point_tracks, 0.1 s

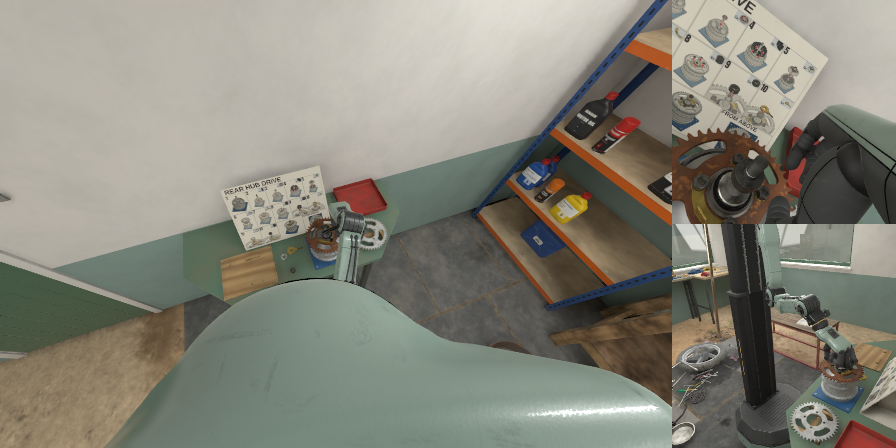R 0 4 965, -2 47 88, -19 -87 46, 20, tips 22 29 129, 23 84 131, 8 53 89, -13 48 79. Base. Head -14 58. Camera 992, 0 -53 -85
0: (335.5, 208.7, 0.859)
1: (335.8, 228.4, 0.956)
2: (334.0, 219.9, 0.974)
3: (0.022, 0.029, 0.129)
4: (0.023, 0.084, 0.131)
5: (0.008, 0.053, 0.089)
6: (-0.013, 0.048, 0.079)
base: (0.000, 0.000, 0.000)
head: (-0.243, 1.006)

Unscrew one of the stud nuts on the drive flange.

0: (335.6, 210.5, 0.870)
1: (335.9, 229.7, 0.967)
2: (334.1, 221.3, 0.985)
3: (0.022, 0.030, 0.129)
4: (0.023, 0.083, 0.131)
5: (0.008, 0.052, 0.089)
